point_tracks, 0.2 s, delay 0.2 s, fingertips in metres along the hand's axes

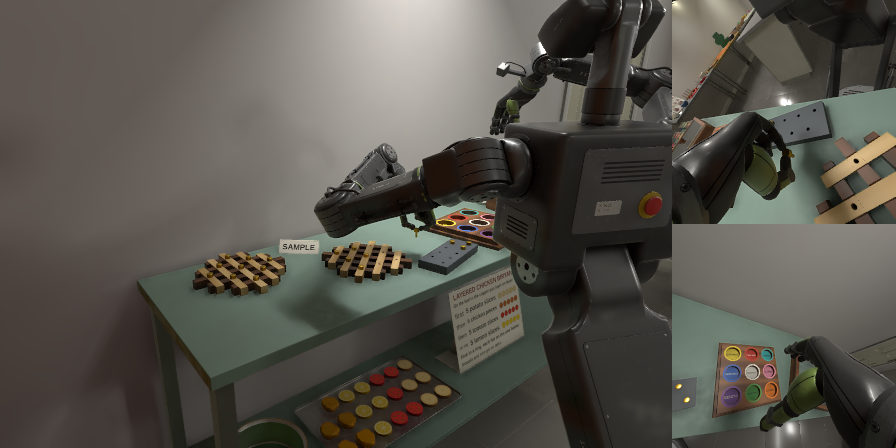R 477 -255 1245, 0 95 33, -22 -32 92, 96, tips 15 -12 123, 21 106 124, 4 106 125, -13 107 122, -28 104 102. L 224 20 1218, 2 95 32, -96 -8 28, 2, tips 18 -34 106, 19 -57 108, 6 -45 63, -10 -42 57, -22 -42 51. Base. Camera 484, 0 -95 -32
0: (510.0, 87.7, 1.206)
1: (516.8, 135.0, 1.191)
2: (493.2, 129.8, 1.298)
3 thumb: (0.015, -0.012, 0.123)
4 index: (0.021, 0.106, 0.124)
5 middle: (0.004, 0.106, 0.125)
6 ring: (-0.013, 0.107, 0.122)
7 little: (-0.028, 0.104, 0.102)
10: (418.3, 187.9, 1.179)
11: (412.4, 229.9, 1.221)
12: (420.5, 230.6, 1.215)
13 thumb: (0.018, -0.034, 0.106)
14 index: (0.019, -0.057, 0.108)
15 middle: (0.006, -0.045, 0.063)
16 ring: (-0.010, -0.042, 0.057)
17 little: (-0.022, -0.042, 0.051)
base: (0.000, 0.000, 0.000)

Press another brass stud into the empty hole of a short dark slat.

10: (385.2, 188.1, 1.203)
11: (381.6, 229.7, 1.242)
12: (388.8, 229.5, 1.242)
13 thumb: (0.019, -0.043, 0.102)
14 index: (0.020, -0.047, 0.102)
16 ring: (-0.011, -0.043, 0.056)
17 little: (-0.021, -0.041, 0.052)
